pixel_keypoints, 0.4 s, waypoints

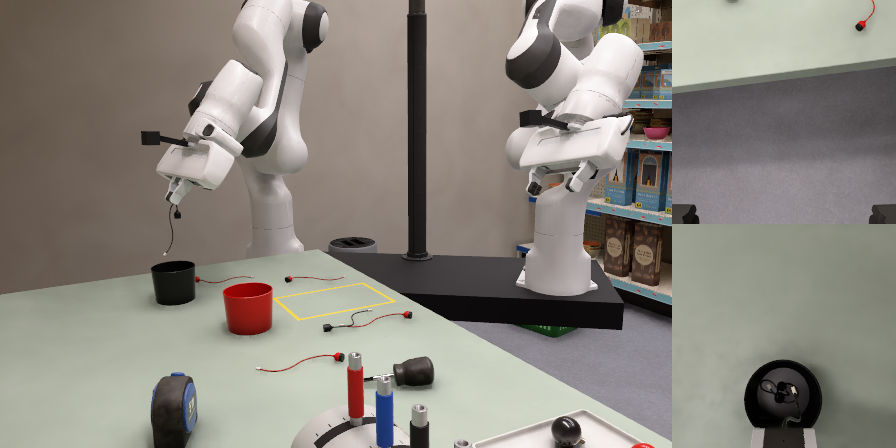R -295 -50 1126, -45 87 -20, -63 -15 76, 0. L 349 -62 992, -49 85 -19, -35 1 94, 80. Camera 1223, -3 -98 -21

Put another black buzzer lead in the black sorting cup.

R369445511340530511335527511 L746350500
